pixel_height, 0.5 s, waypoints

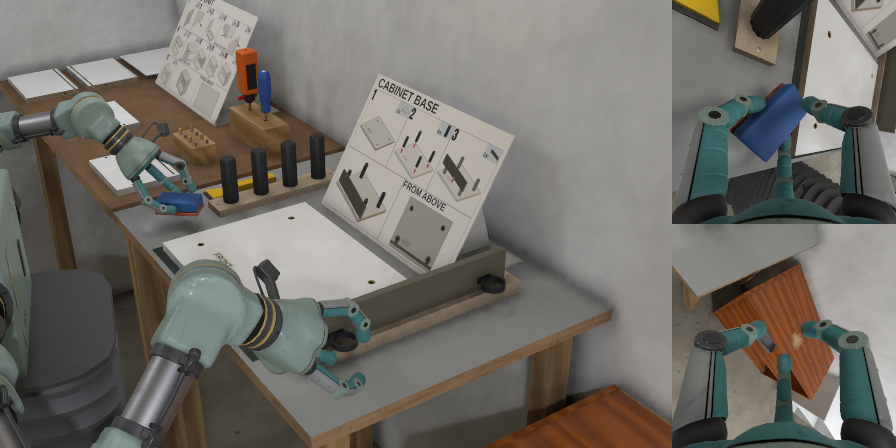R -3 651 887, 61 64 46, 78 -38 -50, 46, tips 0 -31 147, 26 16 146, -26 15 146. L -339 790 1634, 69 72 -12, 71 -70 -12, 49, tips 0 32 147, 28 -16 146, -29 -16 147. Base. Camera 858, -1 47 88, 100 3 0

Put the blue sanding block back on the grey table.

R347356207500500500501t500500500i501500501m499500501 L177209031501501500489t500513500i476497490m524497491 B500501500
